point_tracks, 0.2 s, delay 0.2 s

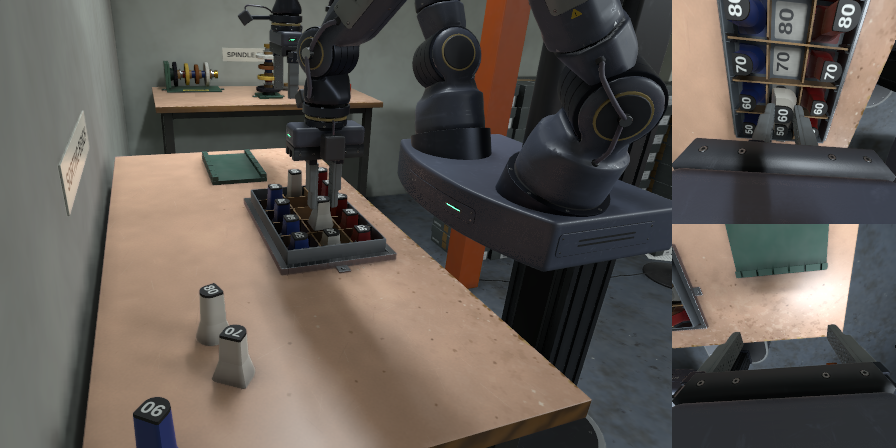R -113 -304 1110, -5 91 41, -35 -40 85, 110. L -21 -39 791, -5 91 41, 94 -10 33, 23. Base. Camera 364, 5 -91 -41
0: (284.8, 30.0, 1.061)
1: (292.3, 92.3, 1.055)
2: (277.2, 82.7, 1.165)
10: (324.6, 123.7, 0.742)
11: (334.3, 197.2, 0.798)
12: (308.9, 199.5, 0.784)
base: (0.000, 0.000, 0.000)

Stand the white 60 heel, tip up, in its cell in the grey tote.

0: (284.8, 30.0, 1.061)
1: (292.3, 92.4, 1.055)
2: (277.2, 82.7, 1.165)
10: (323.9, 140.5, 0.752)
11: (327.0, 212.7, 0.804)
12: (315.3, 213.8, 0.797)
